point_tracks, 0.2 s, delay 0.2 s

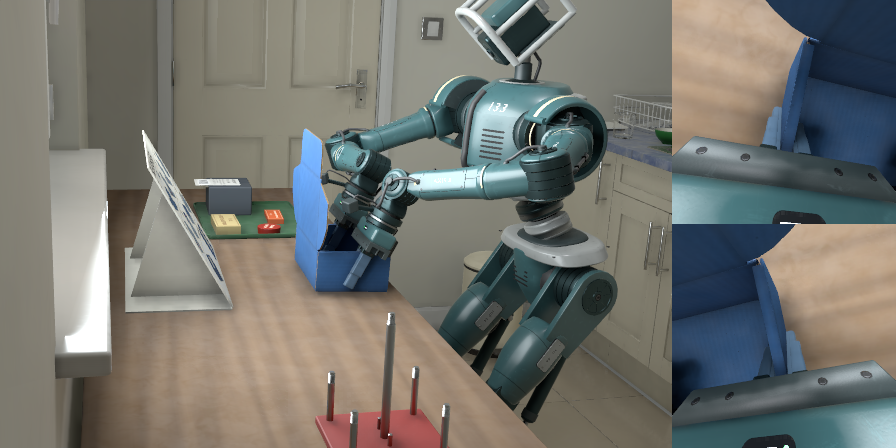R -20 57 2009, -48 87 11, -23 -25 94, 9. L 26 110 1811, -48 87 11, -23 -24 94, 9. Base. Camera 1376, 4 -97 -25
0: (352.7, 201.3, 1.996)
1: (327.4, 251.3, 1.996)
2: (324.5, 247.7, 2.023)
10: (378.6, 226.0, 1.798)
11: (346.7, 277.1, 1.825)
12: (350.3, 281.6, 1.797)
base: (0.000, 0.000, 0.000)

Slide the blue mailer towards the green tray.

0: (352.7, 200.0, 1.995)
1: (328.2, 251.2, 1.987)
2: (323.6, 245.4, 2.030)
10: (378.6, 224.6, 1.797)
11: (345.8, 274.4, 1.832)
12: (351.5, 281.5, 1.789)
